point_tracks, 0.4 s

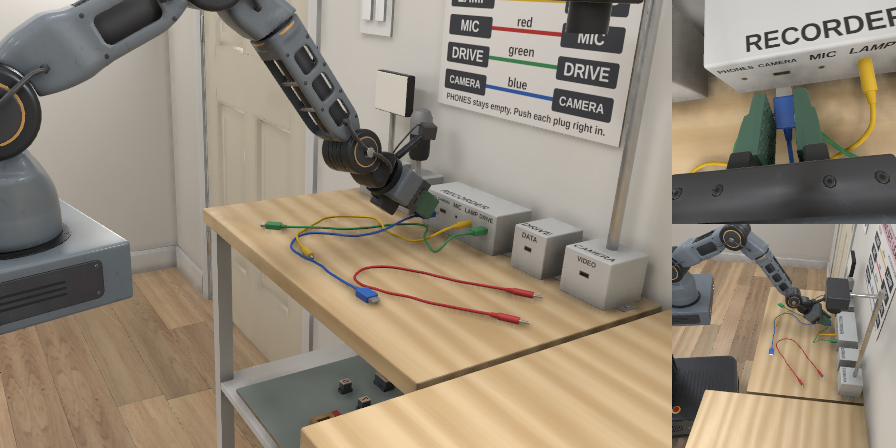R 150 -34 1169, 67 43 61, 52 31 -79, 19. Base. Camera 1207, 3 -94 -33
0: (378.2, 170.2, 1.096)
1: (415.1, 200.1, 1.185)
2: (429.2, 206.6, 1.154)
base: (0.000, 0.000, 0.000)

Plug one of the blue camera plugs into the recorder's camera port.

0: (378.1, 170.3, 1.096)
1: (418.3, 201.8, 1.177)
2: (425.6, 205.1, 1.161)
